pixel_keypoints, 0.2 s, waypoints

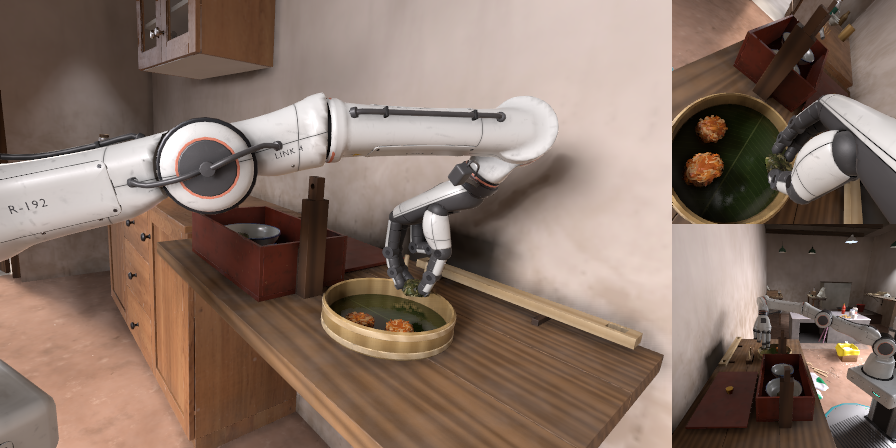R 138 99 680, -5 97 23, -66 -20 73, 21, tips 22 45 176, 34 87 178, 9 88 178, -14 58 91, -30 56 82. Base. Camera 307, 8 -97 -22

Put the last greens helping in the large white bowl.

R583480499585585502569576496t500501500i500500500m500500500r500500500l500500500 B500500500
